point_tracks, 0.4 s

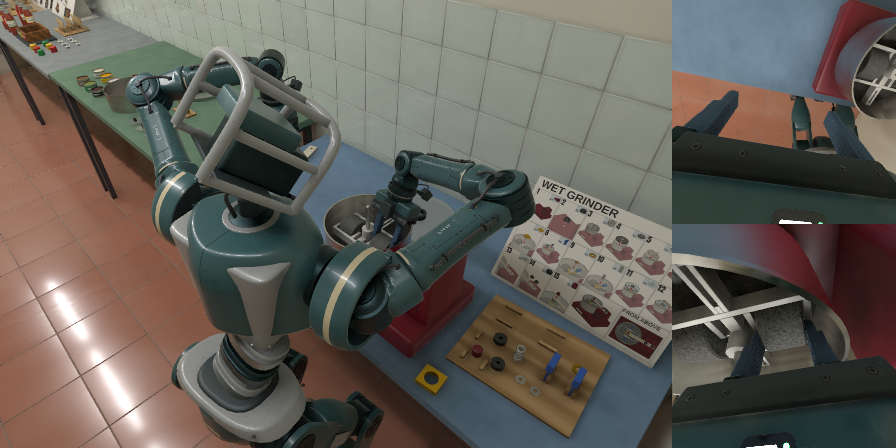R 123 42 1143, -26 88 41, 66 47 -59, 50. L -143 -206 1175, 3 76 65, 68 46 -58, 110. Base. Camera 952, -4 -76 -65
0: (398.2, 197.1, 1.094)
1: (373.6, 233.1, 1.163)
2: (393.5, 246.5, 1.122)
10: (274.5, 100.9, 1.097)
11: (295.5, 153.3, 1.137)
12: (265.3, 135.4, 1.212)
base: (0.000, 0.000, 0.000)

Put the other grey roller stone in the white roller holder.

0: (398.1, 197.4, 1.094)
1: (371.5, 232.0, 1.168)
2: (395.7, 248.3, 1.119)
10: (274.4, 100.9, 1.098)
11: (295.5, 153.4, 1.138)
12: (265.2, 135.5, 1.213)
